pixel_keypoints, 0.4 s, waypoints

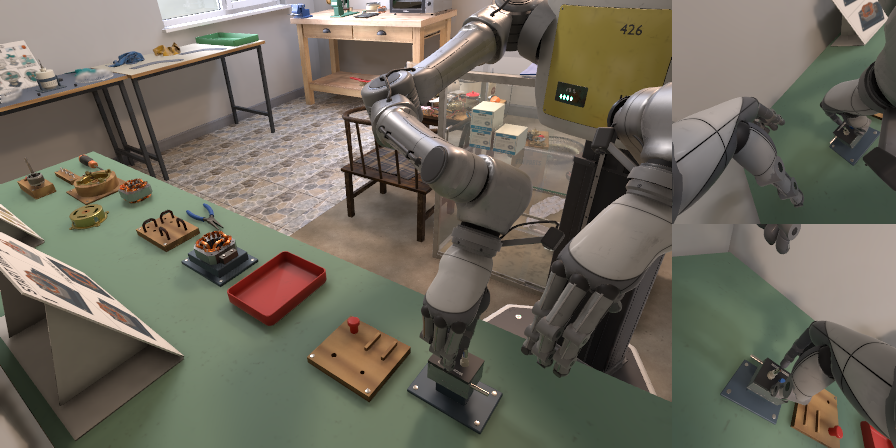R 171 181 608, 8 85 53, -64 45 -63, 18, tips 14 26 136, 16 74 136, 7 47 80, -11 43 71. L 260 107 469, 9 84 54, 84 -35 41, 104, tips 9 10 133, 25 -112 135, 6 -113 135, -11 -113 131. Camera 587, -8 -84 -53

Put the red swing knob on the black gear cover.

R626580490624669488615689496t501506499i500495499m500500500r500500500 L762503502769606501700680501
